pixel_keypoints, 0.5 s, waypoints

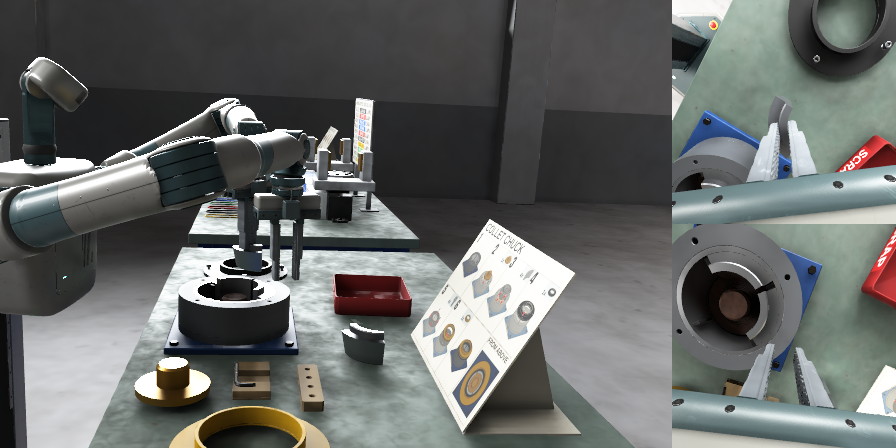R -104 103 1400, -4 98 19, 95 -2 31, 30. L -214 47 1651, -5 98 19, 66 -12 75, 14. Base. Camera 520, 5 -98 -20

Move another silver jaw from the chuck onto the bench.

R425501525412584528436585521 L414497516416566513410569520 B500501500
